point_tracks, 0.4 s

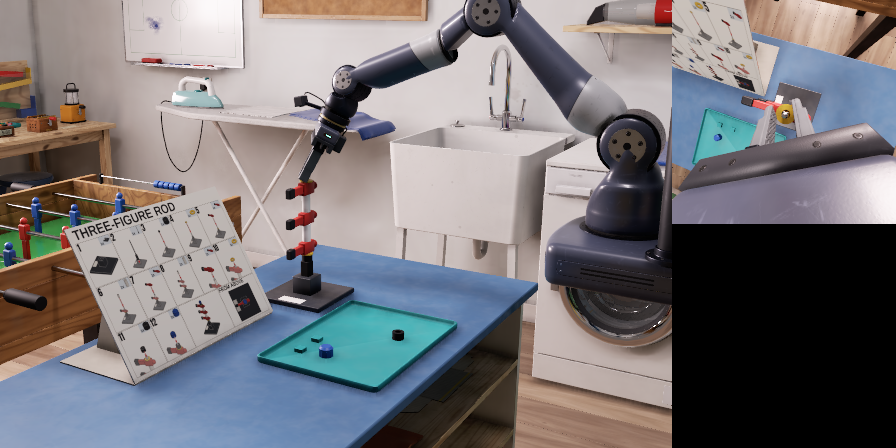R -69 -110 1871, -46 86 22, -3 -26 96, 26. Base. Camera 1407, 0 -97 -26
0: (329.0, 125.0, 1.845)
1: (303.8, 175.4, 1.849)
2: (303.9, 171.1, 1.893)
base: (0.000, 0.000, 0.000)

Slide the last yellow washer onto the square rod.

0: (328.7, 125.5, 1.845)
1: (303.6, 176.7, 1.842)
2: (303.7, 170.9, 1.901)
